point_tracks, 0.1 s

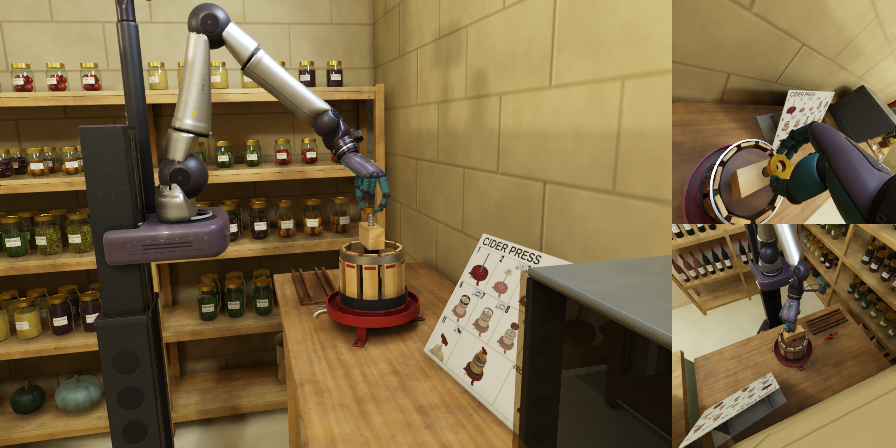R 88 -46 1197, 3 98 20, 83 9 -56, 30, tips 15 25 124, 24 69 126, 6 70 125, -10 43 56, -22 41 51. Base. Camera 515, -3 -98 -20
0: (369.3, 156.4, 1.173)
1: (361.6, 204.1, 1.211)
2: (378.9, 205.4, 1.183)
3: (0.015, 0.025, 0.124)
4: (0.024, 0.069, 0.126)
5: (0.006, 0.070, 0.125)
6: (-0.010, 0.043, 0.056)
7: (-0.022, 0.041, 0.051)
base: (0.000, 0.000, 0.000)

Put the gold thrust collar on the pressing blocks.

0: (369.3, 159.7, 1.175)
1: (364.1, 207.4, 1.210)
2: (376.3, 208.4, 1.190)
3: (0.016, 0.035, 0.122)
4: (0.023, 0.064, 0.124)
5: (0.006, 0.065, 0.123)
7: (-0.021, 0.041, 0.052)
